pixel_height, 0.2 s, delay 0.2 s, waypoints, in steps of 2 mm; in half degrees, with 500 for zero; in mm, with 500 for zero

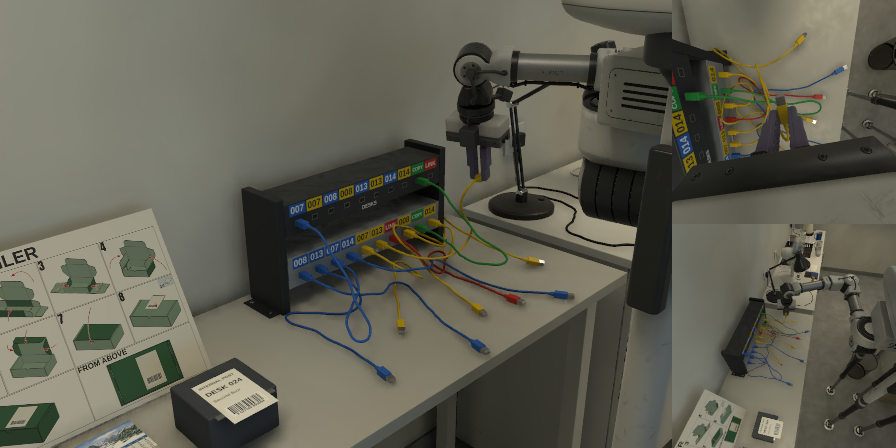R 267 450 1345, 12 98 18, 81 0 -59, 13. Camera 1457, -1 38 93, 100 3 0

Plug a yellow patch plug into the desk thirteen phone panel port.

R465174502500468500487
